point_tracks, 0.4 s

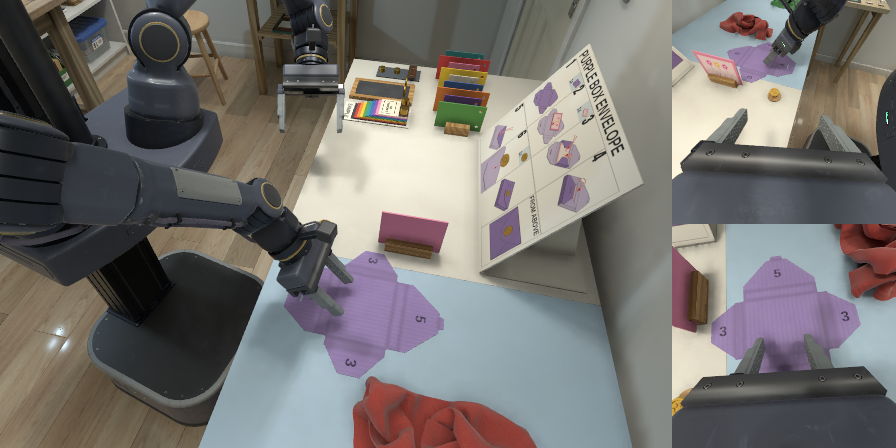R 8 119 722, 58 65 49, -27 72 -64, 56. L -51 -198 842, 0 99 -11, -100 0 -1, 104. Base. Camera 650, 1 -66 -75
0: (295.9, 249.2, 0.663)
1: (345.2, 274.4, 0.746)
2: (333.7, 311.0, 0.697)
10: (310.3, 68.2, 0.855)
11: (279.2, 124.8, 0.841)
12: (340.7, 125.0, 0.842)
base: (0.000, 0.000, 0.000)

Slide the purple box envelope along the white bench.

0: (312.3, 258.5, 0.668)
1: (358.9, 281.0, 0.754)
2: (350.3, 318.0, 0.704)
10: (310.2, 68.2, 0.855)
11: (279.1, 124.8, 0.841)
12: (340.6, 125.0, 0.842)
